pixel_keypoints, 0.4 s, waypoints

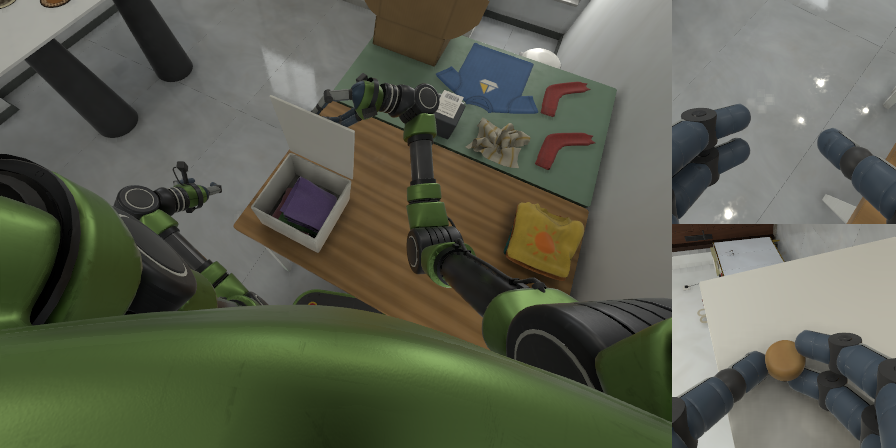R -38 -256 631, -93 22 29, 35 32 88, 12, tips 0 -17 145, 12 15 146, -12 9 146. L -395 -114 778, -18 -36 92, 98 -1 18, 40, tips 0 29 146, 12 -28 146, -12 -28 147. Base. Camera 821, 0 -36 -93

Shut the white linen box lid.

R521332453473357490477362474t500510496i500492497m500494498 L353457500375441499357441501t500500500i500500500m500500500 B500500500
